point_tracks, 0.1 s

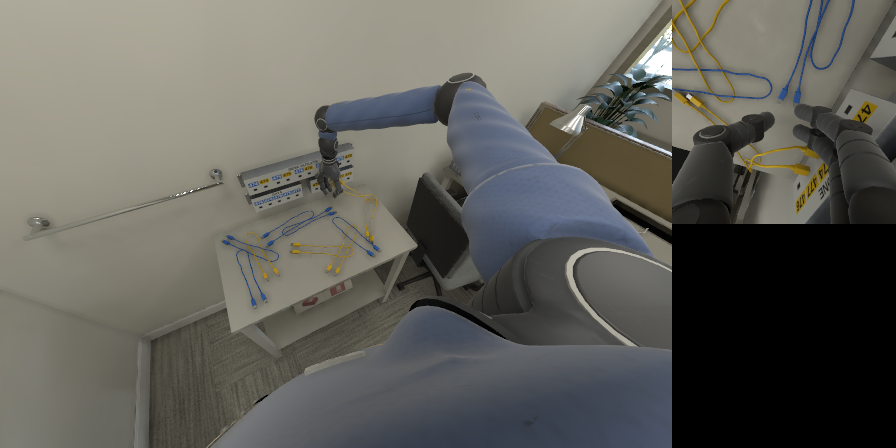R -23 -154 1086, 3 62 78, -69 -56 46, 24, tips 0 -24 177, 15 22 178, -15 23 178. Base. Head -27 51. Camera 909, 0 -62 -78
0: (329.0, 171.4, 0.992)
1: (333.3, 193.4, 1.076)
2: (327.1, 189.0, 1.096)
3: (0.000, -0.024, 0.177)
4: (0.015, 0.022, 0.178)
5: (-0.015, 0.023, 0.178)
base: (0.000, 0.000, 0.000)
head: (-0.470, 0.889)

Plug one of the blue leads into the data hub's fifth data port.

0: (329.4, 174.9, 1.006)
1: (332.1, 197.0, 1.087)
2: (327.7, 191.5, 1.112)
4: (0.015, 0.023, 0.178)
